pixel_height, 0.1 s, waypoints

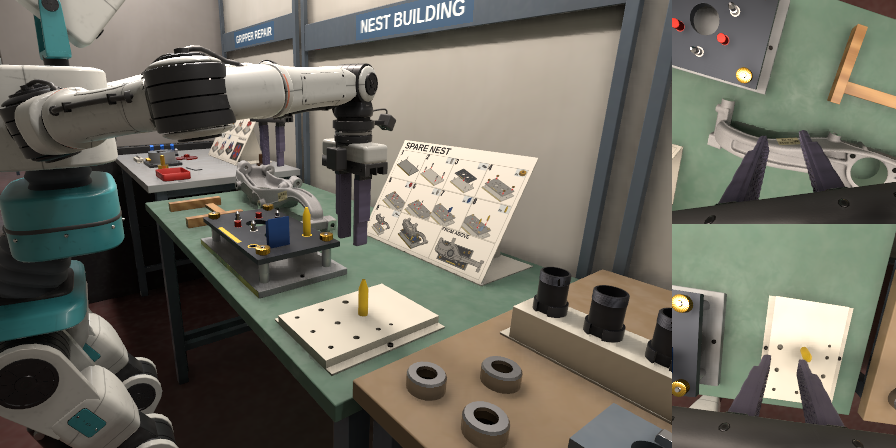R 29 247 726, 0 100 1, 56 0 -83, 38. L -191 206 1294, 0 100 0, -85 0 52, 44. Base. Camera 384, 0 30 95, 100 0 0

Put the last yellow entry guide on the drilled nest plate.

R361252116499501500500 L272161178500500500500 B500500500
